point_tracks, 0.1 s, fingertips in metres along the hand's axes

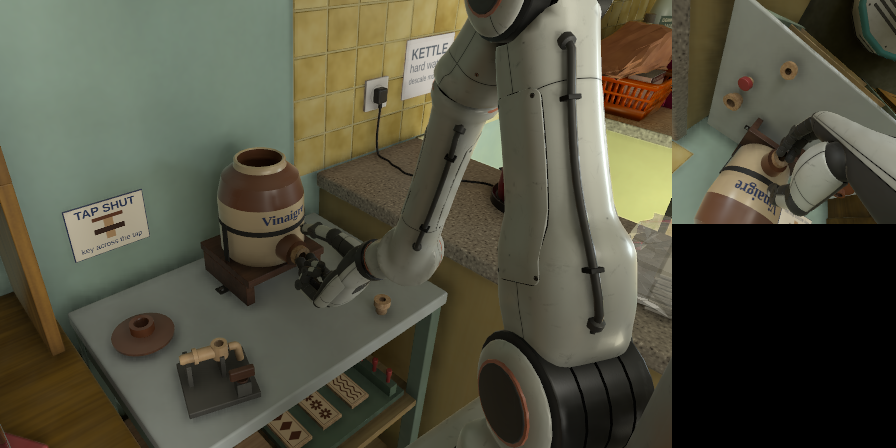R -52 44 997, -67 -40 62, -4 85 52, 49, tips 21 31 177, 34 102 178, 9 102 178, -14 57 93, -30 55 84. Base. Camera 699, 4 -86 -52
0: (350.9, 275.2, 0.922)
1: (307.9, 230.6, 0.979)
2: (307.5, 260.8, 1.015)
3 thumb: (0.021, 0.031, 0.177)
4 index: (0.034, 0.102, 0.178)
5 middle: (0.009, 0.102, 0.178)
6 ring: (-0.014, 0.057, 0.093)
7 little: (-0.030, 0.055, 0.084)
base: (0.000, 0.000, 0.000)

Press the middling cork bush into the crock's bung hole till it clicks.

0: (345.6, 271.7, 0.931)
1: (303.4, 227.3, 0.987)
2: (303.1, 257.3, 1.023)
4 index: (0.034, 0.103, 0.178)
7 little: (-0.030, 0.056, 0.084)
